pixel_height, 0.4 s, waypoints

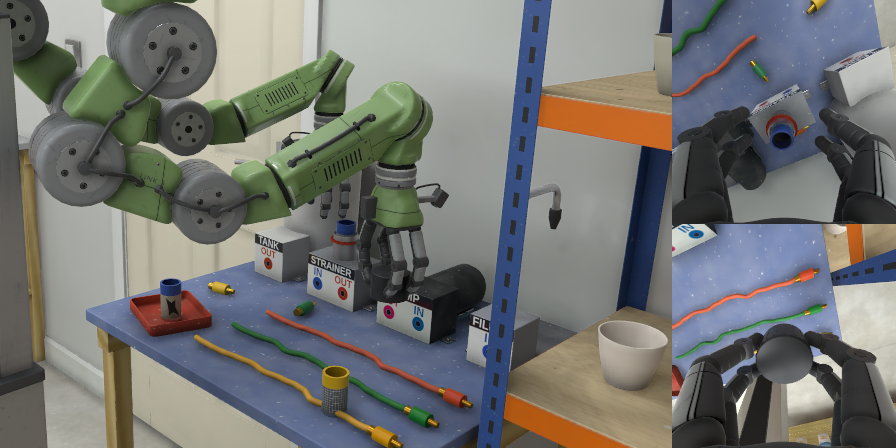R 101 464 1194, 0 100 -1, 47 -1 -88, 43, tips 18 -29 146, 18 30 146, -18 29 146, -18 -28 146. L 1 466 1598, 0 100 0, -29 0 96, 78, tips 19 47 147, 18 -47 147, -18 -47 147, -18 47 147. Base. Camera 667, 1 30 95, 100 -4 0

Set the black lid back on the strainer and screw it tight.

R370251213502469501486t499520494i505471491m505470488r505528490 L276201201500501501503t500501500i500498500m500498500r500502500 B500500500
